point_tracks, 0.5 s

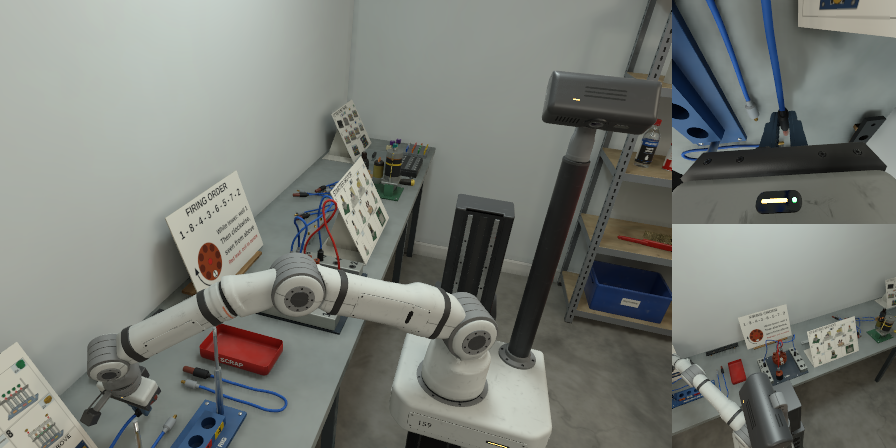R -426 403 1048, -2 70 72, -95 -23 20, 13. Base. Camera 1716, 6 -89 -45
0: (124.4, 381.8, 0.961)
1: (147.5, 409.1, 1.044)
2: (134.5, 404.4, 1.051)
base: (0.000, 0.000, 0.000)

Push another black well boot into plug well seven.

0: (152.9, 309.9, 0.974)
1: (142.9, 359.3, 1.008)
2: (137.1, 353.7, 1.017)
base: (0.000, 0.000, -0.001)
